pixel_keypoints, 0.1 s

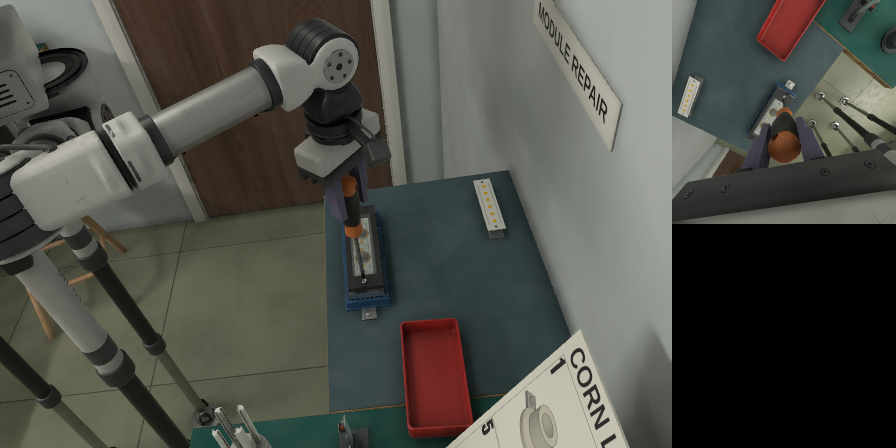R 19 -31 799, 15 70 70, -66 60 -45, 33. Camera 759, -16 -70 -70

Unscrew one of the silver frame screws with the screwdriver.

R500360500528458488498472512
